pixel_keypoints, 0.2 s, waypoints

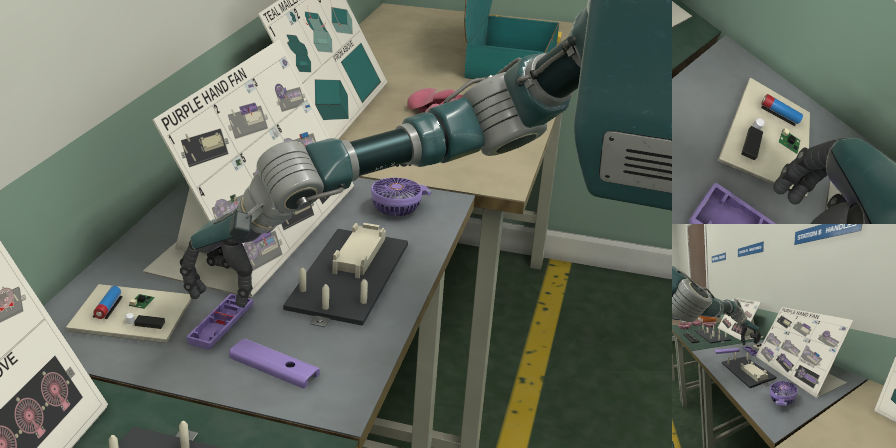R -164 97 1361, -2 88 47, -92 -20 34, 54, tips 15 12 124, 24 81 125, 6 82 125, -10 40 66, -21 39 60. Base. Camera 783, 1 -88 -47

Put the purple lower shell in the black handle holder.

R380506510408627509361608510t500500500i500500500m500500500r500500500l500499501 B500500500
